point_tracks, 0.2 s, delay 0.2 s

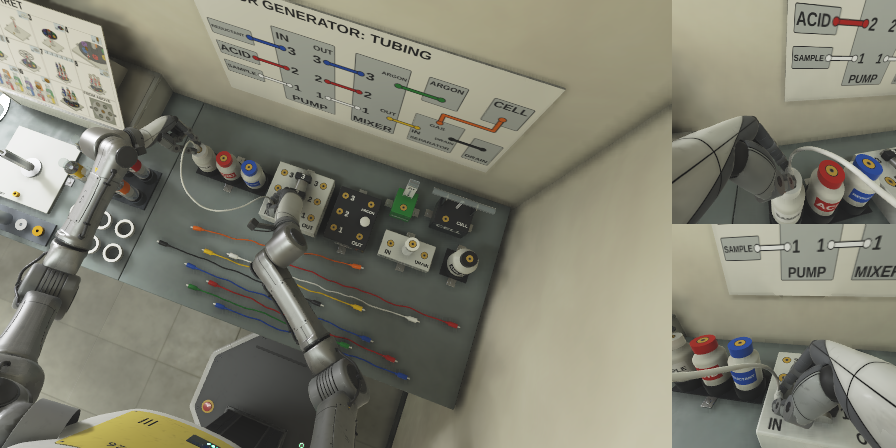R -177 -61 1197, -50 -6 86, 47 -85 22, 0, tips 17 39 134, 18 62 137, 7 48 68, -11 47 60. L -385 -212 1163, 56 34 76, -26 94 -23, 1, tips 17 -39 134, 17 -62 137, 7 -49 68, -11 -47 60. Base. Camera 1231, 0 -23 -97
0: (289.2, 201.8, 1.093)
1: (269.6, 204.3, 1.194)
2: (273.3, 198.1, 1.199)
3: (0.017, 0.039, 0.134)
4: (0.018, 0.062, 0.137)
5: (0.007, 0.048, 0.068)
6: (-0.011, 0.047, 0.060)
10: (154.0, 121.8, 1.072)
11: (191.5, 148.2, 1.161)
12: (194.1, 141.4, 1.165)
13: (0.017, -0.039, 0.134)
14: (0.017, -0.062, 0.137)
15: (0.007, -0.049, 0.068)
16: (-0.011, -0.047, 0.060)
base: (0.000, 0.000, 0.000)

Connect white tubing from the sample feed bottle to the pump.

0: (289.1, 201.9, 1.096)
1: (269.3, 205.0, 1.197)
2: (273.6, 197.8, 1.202)
3: (0.016, 0.035, 0.134)
4: (0.017, 0.065, 0.137)
10: (154.5, 122.1, 1.074)
11: (191.7, 149.0, 1.162)
12: (194.7, 141.2, 1.168)
13: (0.016, -0.035, 0.133)
14: (0.018, -0.065, 0.135)
